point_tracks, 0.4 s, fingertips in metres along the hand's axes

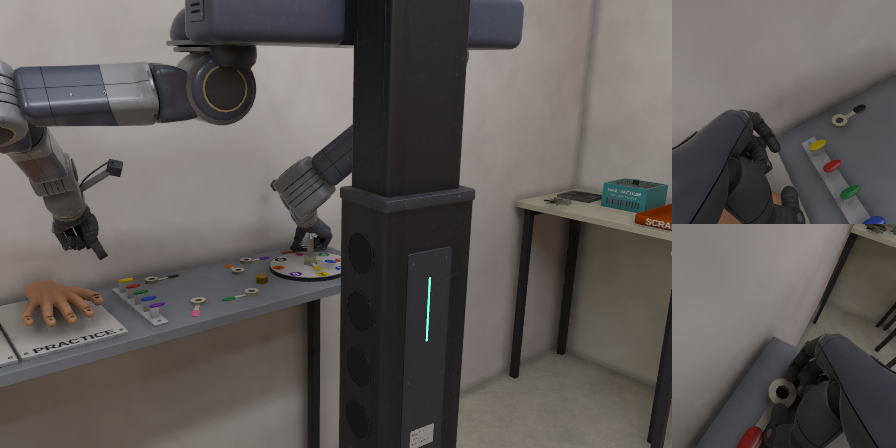R -84 71 1641, -30 81 51, 71 -17 68, 14, tips 17 26 107, 17 66 108, 6 44 71, -10 40 63, -21 39 56. L -470 62 1218, 28 86 42, 54 22 -81, 25, tips 16 -19 106, 16 -75 108, 6 -43 74, -10 -40 66, -21 -40 59. Base. Camera 1213, 1 -97 -26
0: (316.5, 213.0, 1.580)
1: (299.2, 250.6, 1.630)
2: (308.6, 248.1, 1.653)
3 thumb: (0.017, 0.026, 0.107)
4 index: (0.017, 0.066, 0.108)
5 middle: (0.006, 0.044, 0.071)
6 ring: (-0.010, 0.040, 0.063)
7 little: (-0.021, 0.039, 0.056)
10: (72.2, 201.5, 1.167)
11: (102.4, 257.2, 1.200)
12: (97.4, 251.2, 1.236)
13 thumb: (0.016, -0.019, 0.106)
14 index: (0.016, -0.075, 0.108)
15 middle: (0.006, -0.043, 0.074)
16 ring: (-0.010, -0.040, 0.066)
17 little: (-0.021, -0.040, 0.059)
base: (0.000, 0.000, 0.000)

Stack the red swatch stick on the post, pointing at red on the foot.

0: (319.1, 204.9, 1.580)
1: (301.8, 243.4, 1.625)
2: (306.1, 241.7, 1.641)
3 thumb: (0.017, 0.034, 0.104)
4 index: (0.019, 0.057, 0.104)
5 middle: (0.006, 0.044, 0.067)
6 ring: (-0.010, 0.040, 0.059)
7 little: (-0.021, 0.040, 0.053)
10: (72.1, 201.5, 1.167)
11: (102.4, 257.2, 1.199)
12: (97.3, 251.2, 1.236)
13 thumb: (0.016, -0.018, 0.106)
14 index: (0.016, -0.076, 0.108)
